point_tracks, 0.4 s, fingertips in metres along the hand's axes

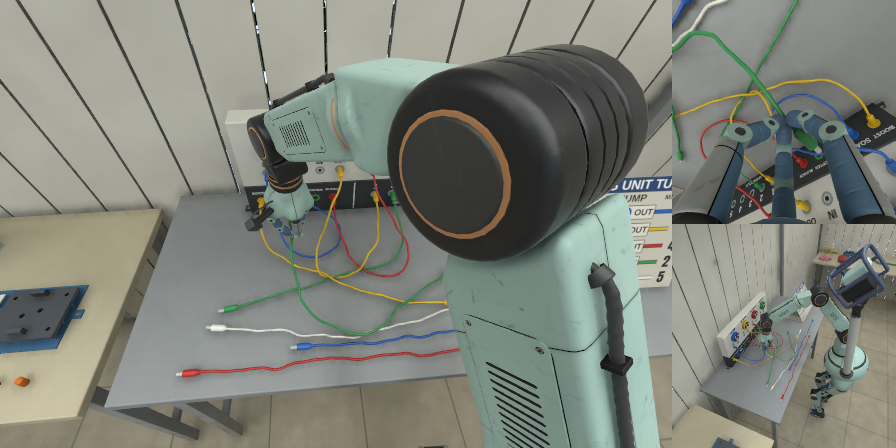R -93 14 659, -3 59 80, -39 -75 54, 0, tips 0 -6 147, 11 5 148, -5 3 147. Base. Head -6 49. Camera 676, 0 -66 -75
0: (286.9, 192.1, 0.562)
1: (293.9, 232.8, 0.653)
2: (291.0, 225.9, 0.664)
3 thumb: (0.000, -0.006, 0.147)
4 index: (0.011, 0.005, 0.148)
5 middle: (-0.005, 0.003, 0.147)
base: (0.000, 0.000, 0.000)
head: (-0.102, 0.851)

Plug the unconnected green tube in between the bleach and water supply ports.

0: (294.0, 169.1, 0.597)
1: (300.1, 211.8, 0.687)
2: (297.6, 203.0, 0.702)
3 thumb: (0.000, 0.009, 0.139)
4 index: (-0.009, -0.005, 0.136)
5 middle: (0.012, -0.007, 0.135)
